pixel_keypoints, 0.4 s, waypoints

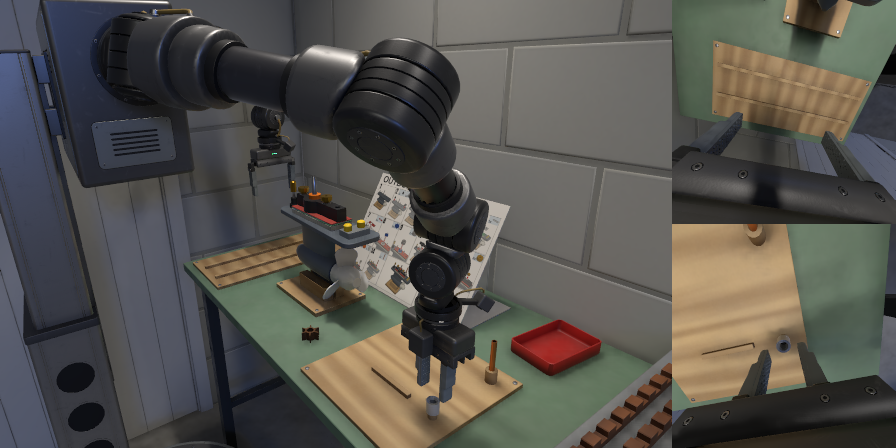R 158 259 732, 3 94 34, 57 26 -78, 38. L -185 -107 1354, 4 94 33, -82 22 -53, 110. Base. Camera 560, -3 -94 -34

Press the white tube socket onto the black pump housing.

R599646503583728504609758504 L434385499417451500456439500 B500500501
